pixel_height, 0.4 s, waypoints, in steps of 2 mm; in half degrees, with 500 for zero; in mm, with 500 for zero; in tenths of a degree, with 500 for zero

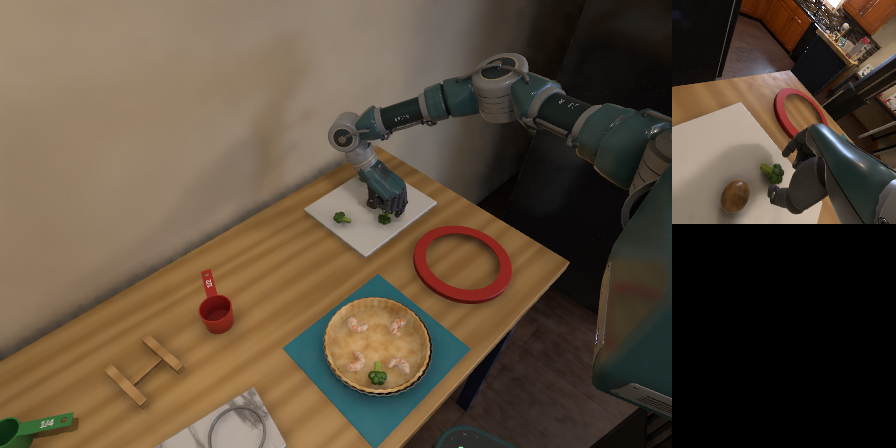R 123 734 766, 0 100 0, 88 0 -48, 28, tips 15 17 124, 15 77 125, 6 44 74, -10 40 66, -22 39 60. Base. Camera 1603, 0 72 70, 100 0 0

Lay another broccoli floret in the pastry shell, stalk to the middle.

R384214423500499500489t500507500i500491500m500500500r500500500l500500500 B500500500
